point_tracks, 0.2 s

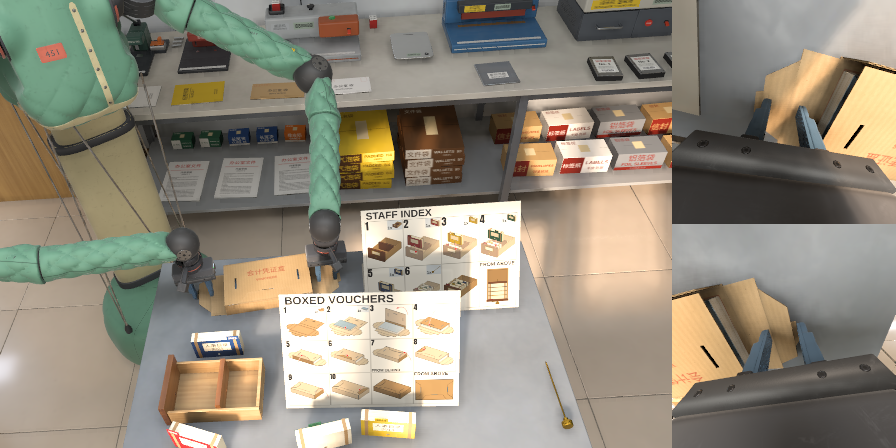R -381 197 1720, 10 69 72, -98 18 -4, 36. L -27 151 1755, 1 70 71, -99 12 -10, 36. Base. Camera 1372, -5 -70 -72
0: (190.7, 264.9, 1.634)
1: (211.7, 290.0, 1.721)
2: (192.2, 293.6, 1.719)
10: (324.7, 247.0, 1.669)
11: (316.3, 275.9, 1.752)
12: (335.2, 273.5, 1.758)
base: (0.000, 0.000, 0.000)

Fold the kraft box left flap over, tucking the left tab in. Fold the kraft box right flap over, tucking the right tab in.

0: (191.2, 265.3, 1.637)
1: (212.3, 290.3, 1.724)
2: (193.0, 294.0, 1.721)
10: (325.2, 249.0, 1.676)
11: (316.1, 277.7, 1.758)
12: (335.1, 275.5, 1.765)
